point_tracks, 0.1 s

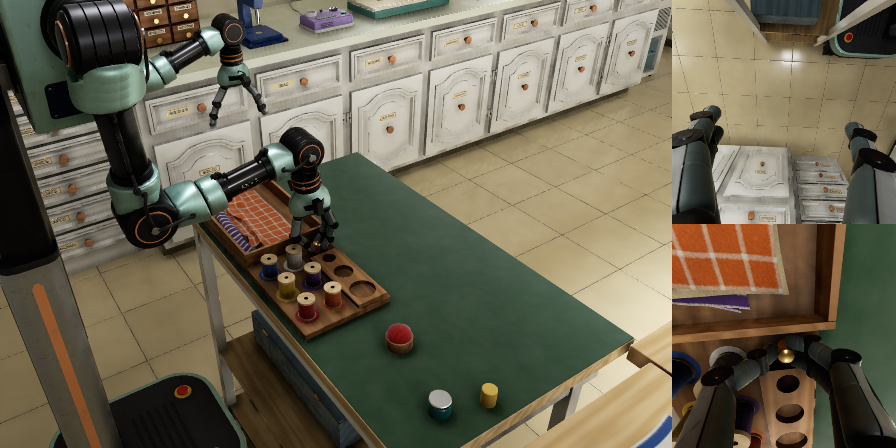R -44 42 1357, 10 80 60, 84 -39 38, 7, tips 0 -13 145, 12 9 146, -12 13 146. L -269 -301 1734, 2 83 56, -84 32 -44, 126, tips 0 75 145, 12 -74 147, -12 -74 146. Base. Camera 827, -2 -83 -56
0: (307.7, 196.7, 1.286)
1: (309.1, 245.0, 1.352)
2: (319.8, 240.0, 1.362)
3: (0.000, -0.013, 0.145)
4: (0.012, 0.009, 0.146)
5: (-0.012, 0.013, 0.146)
10: (232.2, 71.7, 1.666)
11: (212.5, 120.2, 1.702)
12: (260.9, 107.3, 1.766)
13: (0.000, 0.075, 0.145)
14: (0.012, -0.074, 0.147)
15: (-0.012, -0.074, 0.146)
base: (0.000, 0.000, 0.000)

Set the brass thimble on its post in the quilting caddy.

0: (307.7, 196.7, 1.286)
1: (310.6, 244.3, 1.353)
2: (318.5, 240.6, 1.361)
10: (232.3, 71.7, 1.666)
11: (212.5, 120.2, 1.702)
12: (260.9, 107.3, 1.765)
